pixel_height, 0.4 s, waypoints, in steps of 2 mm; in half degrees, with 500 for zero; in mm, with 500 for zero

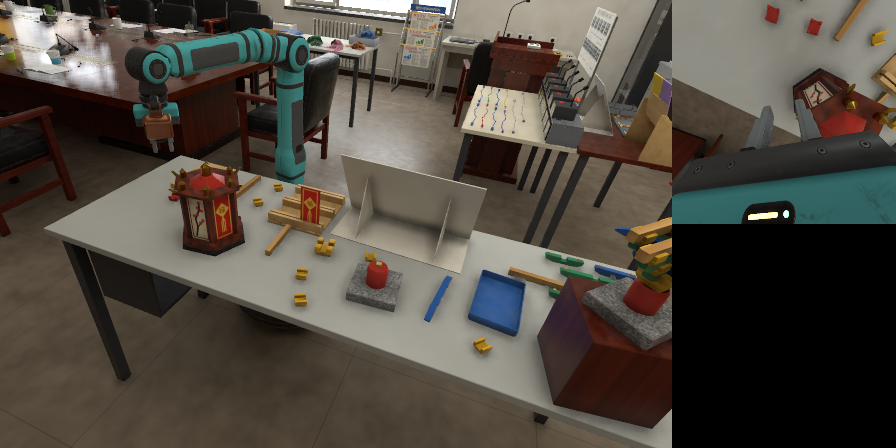R -468 479 1062, 0 100 0, 92 0 38, 32. Camera 1518, 4 56 83, 100 -7 0

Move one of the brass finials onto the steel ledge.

R180159513500450500501
